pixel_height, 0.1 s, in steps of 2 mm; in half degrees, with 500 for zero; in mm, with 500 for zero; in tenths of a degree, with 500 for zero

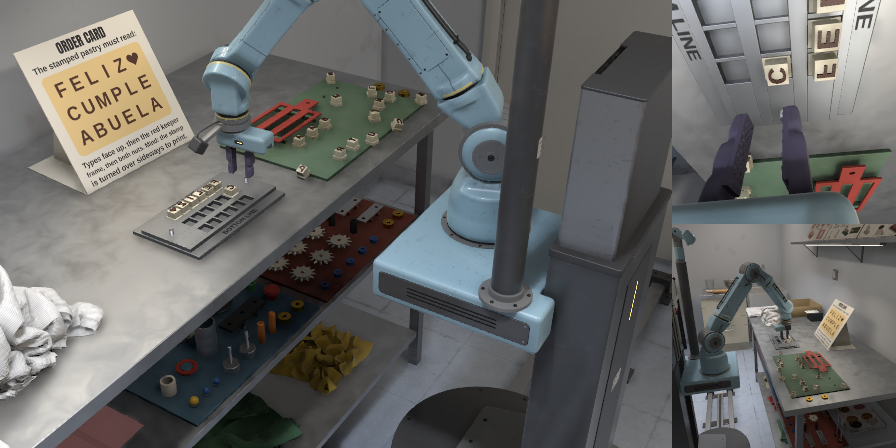R -205 822 1471, -3 100 1, -90 -3 43, 26. Base. Camera 1739, -1 55 84, 100 1 0

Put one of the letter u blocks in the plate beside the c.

R257157459505470504501 B500500500
